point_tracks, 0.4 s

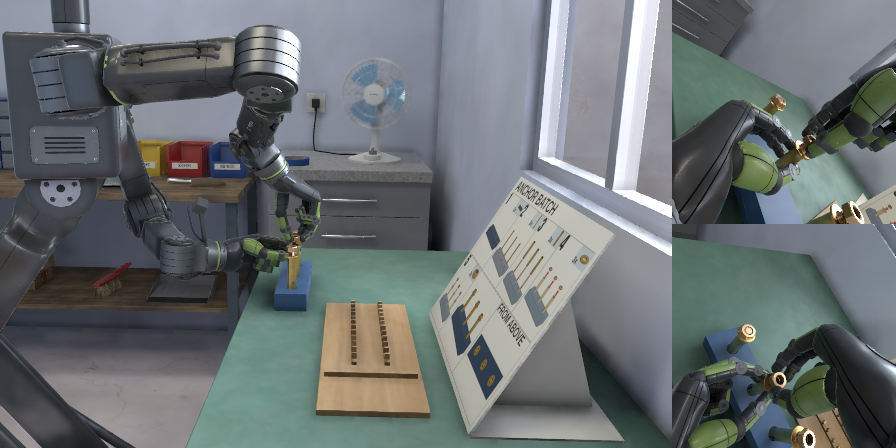R -81 22 1311, -3 98 21, 84 -9 54, 12, tips 14 34 124, 24 62 126, 6 59 125, -10 40 64, -21 39 58. L -90 62 1324, 97 20 -17, -21 22 -95, 12, tips 16 -33 124, 24 -60 125, 6 -59 125, -10 -43 56, -22 -41 51. Base. Camera 441, 2 -97 -23
0: (295.6, 174.3, 1.286)
1: (287.3, 235.0, 1.303)
2: (301.2, 233.5, 1.320)
3: (0.014, 0.034, 0.124)
4: (0.024, 0.062, 0.126)
5: (0.006, 0.059, 0.125)
6: (-0.010, 0.040, 0.064)
7: (-0.021, 0.039, 0.058)
10: (234.1, 241.6, 1.344)
11: (288.1, 256.0, 1.309)
12: (292.5, 251.7, 1.339)
13: (0.016, -0.033, 0.124)
14: (0.024, -0.060, 0.125)
15: (0.006, -0.059, 0.125)
16: (-0.010, -0.043, 0.056)
17: (-0.022, -0.041, 0.051)
base: (0.000, 0.000, 0.000)

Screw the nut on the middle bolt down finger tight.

0: (295.1, 174.2, 1.288)
1: (288.7, 233.6, 1.316)
2: (298.4, 234.5, 1.311)
3: (0.018, 0.055, 0.117)
4: (0.021, 0.049, 0.121)
5: (0.006, 0.051, 0.121)
6: (-0.010, 0.040, 0.060)
7: (-0.020, 0.040, 0.054)
10: (234.2, 242.3, 1.345)
11: (288.9, 256.1, 1.315)
12: (291.7, 253.4, 1.334)
13: (0.016, -0.051, 0.118)
14: (0.022, -0.052, 0.123)
15: (0.006, -0.050, 0.121)
17: (-0.022, -0.042, 0.051)
